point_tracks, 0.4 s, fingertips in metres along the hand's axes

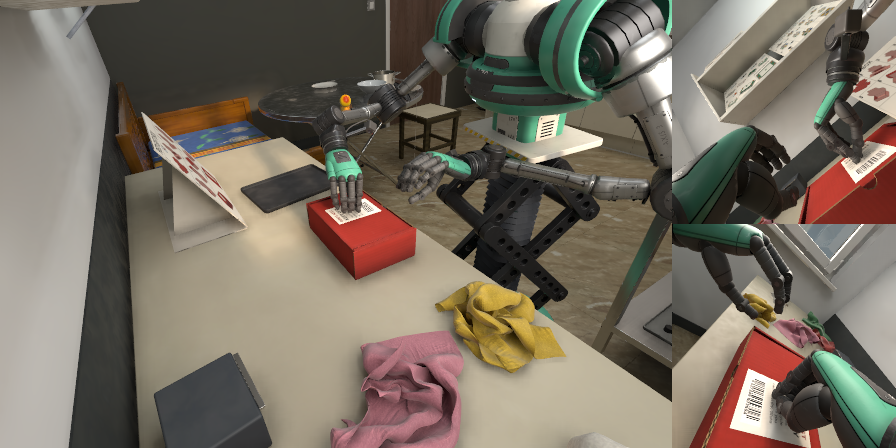R 43 -41 820, 11 93 35, 24 31 -92, 0, tips 14 44 120, 23 51 126, 3 47 123, -12 51 122, -27 53 109. L 156 -70 745, -69 72 -3, 59 59 55, 31, tips 15 -24 124, 21 -70 125, 4 -70 125, -12 -71 122, -27 -73 110. Base. Camera 1298, -8 -84 -54
0: (348.2, 155.4, 0.779)
1: (352.1, 204.8, 0.829)
2: (354.6, 207.0, 0.811)
3 thumb: (0.014, 0.044, 0.120)
4 index: (0.023, 0.051, 0.126)
5 middle: (0.003, 0.047, 0.123)
6 ring: (-0.012, 0.051, 0.122)
7 little: (-0.027, 0.053, 0.109)
10: (445.6, 150.9, 0.748)
11: (412.8, 197.9, 0.759)
12: (401.8, 182.9, 0.731)
13 thumb: (0.015, -0.024, 0.124)
14 index: (0.021, -0.070, 0.125)
15 middle: (0.004, -0.070, 0.125)
16 ring: (-0.012, -0.071, 0.122)
17 little: (-0.027, -0.073, 0.110)
base: (0.000, 0.000, 0.000)

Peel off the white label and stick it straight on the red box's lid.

0: (355.4, 152.2, 0.784)
1: (359.6, 201.1, 0.836)
2: (362.3, 203.3, 0.817)
3 thumb: (0.014, 0.040, 0.121)
4 index: (0.023, 0.052, 0.126)
5 middle: (0.002, 0.052, 0.126)
10: (445.4, 151.1, 0.748)
11: (412.7, 198.1, 0.759)
12: (401.6, 183.1, 0.731)
16 ring: (-0.012, -0.070, 0.122)
